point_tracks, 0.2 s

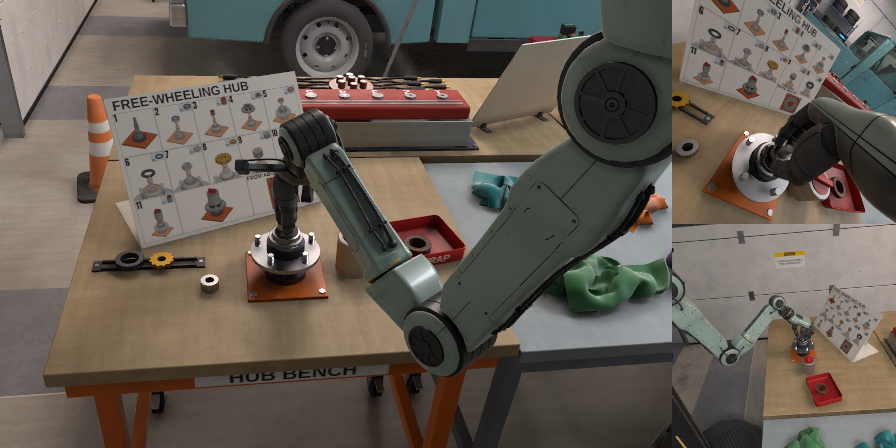R -90 -7 1149, -7 83 56, -10 -56 82, 23, tips 19 33 148, 31 75 150, 8 75 150, -14 52 67. Camera 774, 7 -83 -56
0: (288.1, 161.8, 1.082)
1: (286.4, 225.9, 1.132)
2: (285.6, 212.8, 1.167)
3: (0.019, 0.033, 0.148)
4: (0.031, 0.075, 0.150)
5: (0.008, 0.075, 0.150)
6: (-0.014, 0.052, 0.067)

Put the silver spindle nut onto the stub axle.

0: (287.5, 162.1, 1.083)
1: (284.0, 223.7, 1.139)
2: (288.0, 215.6, 1.162)
3: (0.021, 0.049, 0.144)
4: (0.030, 0.066, 0.147)
5: (0.008, 0.068, 0.147)
